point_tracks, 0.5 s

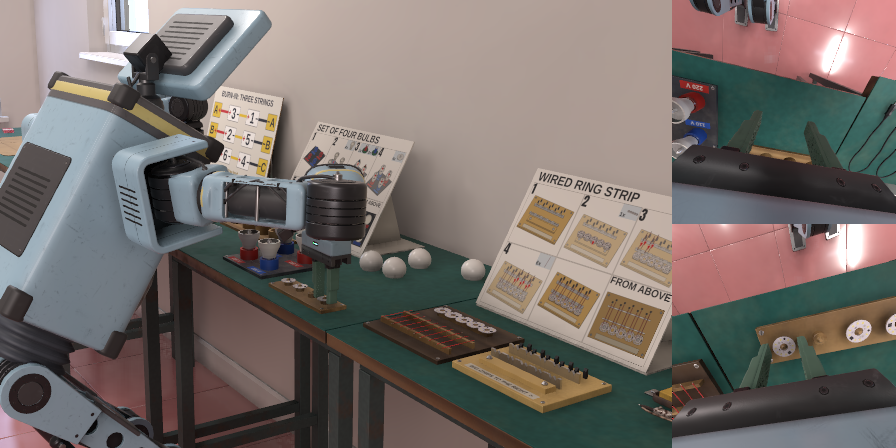R -21 139 1860, -2 97 24, -54 -21 81, 37. L -351 -76 2282, 0 97 24, -54 -20 82, 60. Base. Camera 603, 1 -97 -24
0: (325.2, 234.4, 1.831)
1: (332.2, 297.2, 1.837)
2: (316.8, 289.4, 1.883)
10: (188.6, 142.3, 2.254)
11: (183.4, 188.6, 2.315)
12: (197.2, 194.4, 2.250)
base: (0.000, 0.000, 0.000)

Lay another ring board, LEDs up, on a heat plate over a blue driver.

0: (323.7, 221.8, 1.831)
1: (329.0, 283.8, 1.841)
2: (317.0, 278.0, 1.877)
10: (188.5, 142.2, 2.254)
11: (183.3, 188.5, 2.315)
12: (197.1, 194.3, 2.250)
